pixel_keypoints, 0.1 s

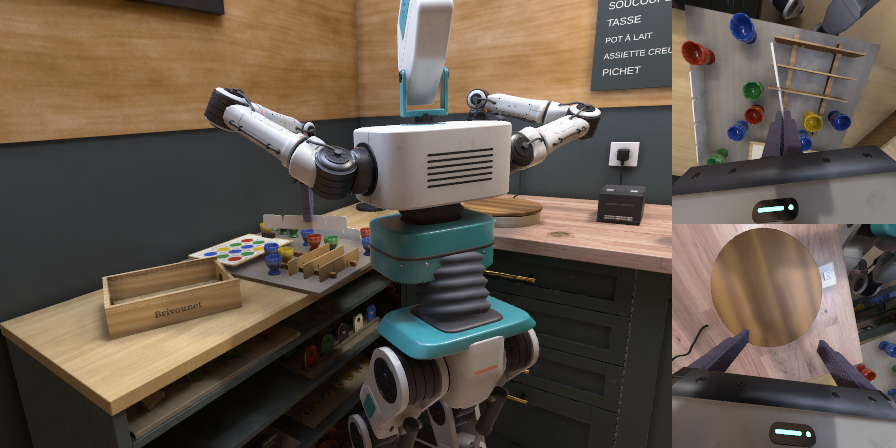R 461 -143 1452, 5 97 25, -92 14 -37, 128. L -83 -20 1353, 6 97 25, -26 26 -93, 2. Base. Camera 457, -5 -97 -25

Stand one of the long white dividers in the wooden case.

R639379500655430500620437500 L454433478457493481458492475 B500500500
